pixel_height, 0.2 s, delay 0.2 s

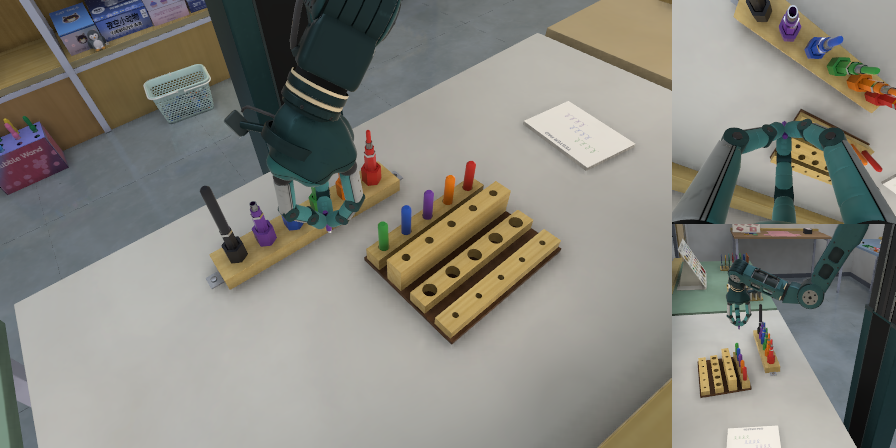R -60 406 353, 0 100 0, 82 0 57, 1, tips 0 -8 151, 9 5 151, -7 4 151. Camera 546, -9 77 64, 99 11 0

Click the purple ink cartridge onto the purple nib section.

R280193152500533500504t500514491i481489487m518490487
